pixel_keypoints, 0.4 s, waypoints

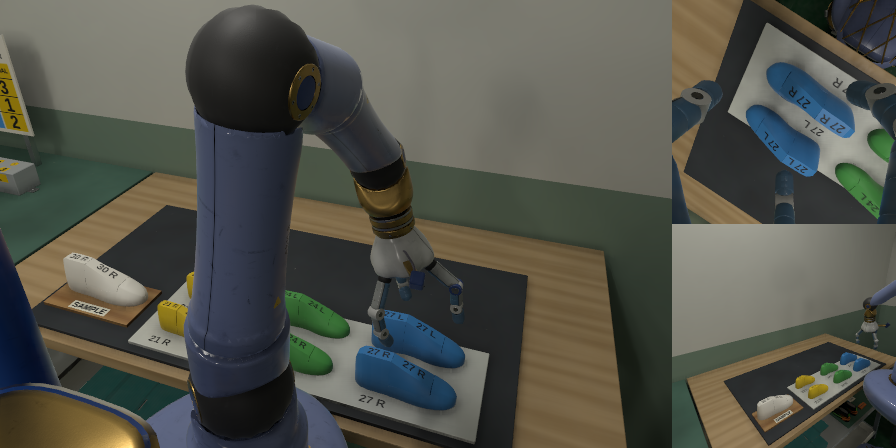R 121 136 800, 27 87 42, -89 6 44, 107, tips 0 -61 147, 53 31 147, -53 31 147. Base. Camera 731, 0 -85 -52

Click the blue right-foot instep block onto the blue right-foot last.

done
